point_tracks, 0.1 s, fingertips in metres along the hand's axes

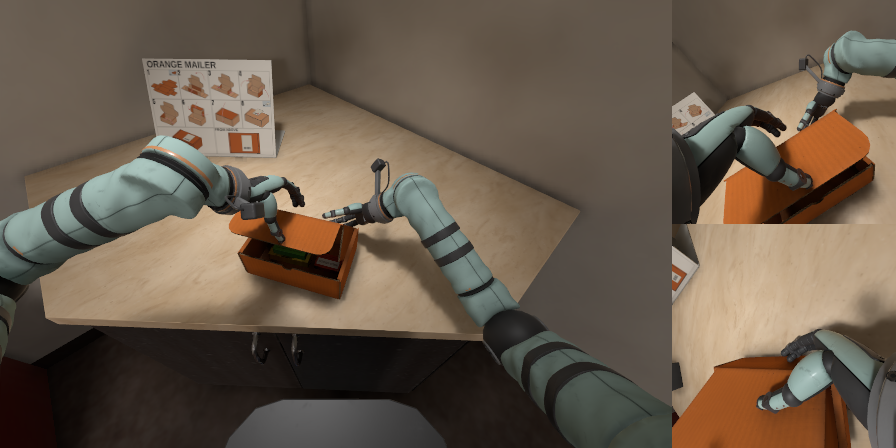R -13 -9 606, -98 19 10, 14 25 96, 63, tips 12 1 105, 17 77 105, 4 77 105. L -81 -10 458, 32 64 69, -29 77 -57, 68, tips 12 1 105, 18 -80 105, 3 -79 105. Base. Head 0 45. Camera 533, 0 -67 -74
0: (380.5, 209.1, 0.595)
1: (326.3, 214.0, 0.567)
2: (332.1, 223.5, 0.646)
3 thumb: (0.012, 0.001, 0.105)
4 index: (0.017, 0.077, 0.105)
5 middle: (0.004, 0.077, 0.105)
10: (252.0, 162.7, 0.374)
11: (278.7, 237.4, 0.432)
12: (298.5, 199.6, 0.483)
13 thumb: (0.012, 0.001, 0.105)
14 index: (0.018, -0.080, 0.105)
15 middle: (0.003, -0.079, 0.105)
base: (0.000, 0.000, 0.000)
head: (0.001, 0.780)

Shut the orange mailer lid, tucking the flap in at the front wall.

0: (380.3, 210.2, 0.591)
1: (325.7, 216.9, 0.566)
2: (332.0, 223.4, 0.646)
3 thumb: (0.012, 0.002, 0.105)
4 index: (0.017, 0.077, 0.106)
10: (250.7, 179.9, 0.380)
11: (277.5, 250.7, 0.440)
12: (297.1, 211.5, 0.489)
13 thumb: (0.012, 0.002, 0.104)
15 middle: (0.003, -0.080, 0.105)
